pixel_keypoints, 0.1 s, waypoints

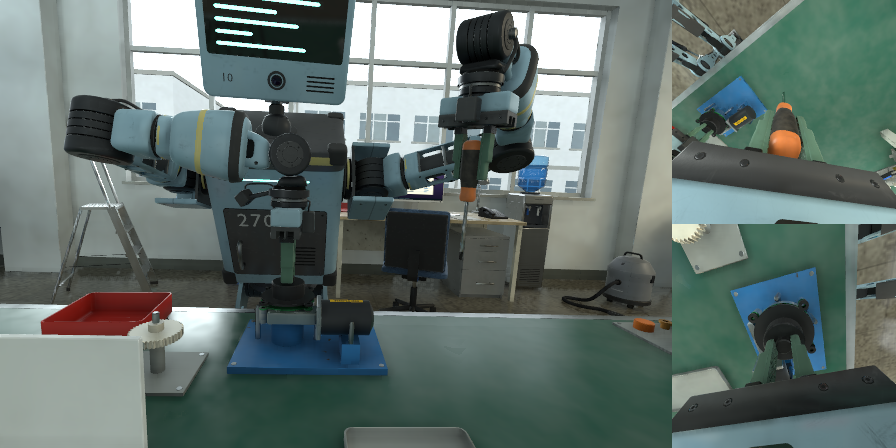R -86 89 609, -4 99 14, -3 -14 99, 21. L 226 -87 571, -5 99 16, 72 14 -68, 29. Base. Camera 318, 4 -99 -15

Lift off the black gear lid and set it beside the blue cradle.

R453468499451570516452566482 L639310500638422517626422483 B500500500
